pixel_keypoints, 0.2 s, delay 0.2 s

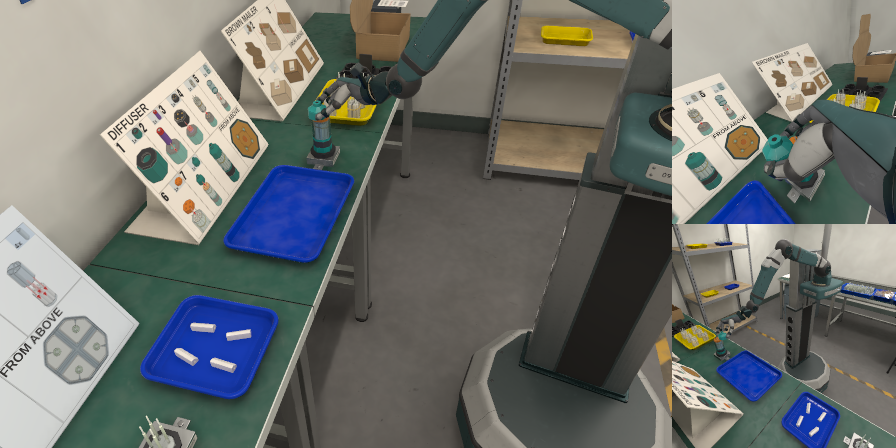R -40 -276 1235, -78 53 32, -12 -64 76, 25, tips 15 19 124, 15 74 125, 7 44 63. Base. Camera 758, -5 -76 -65

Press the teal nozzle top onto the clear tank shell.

R522282499482333504481324495t501511499i501490499m500500501 B382492576
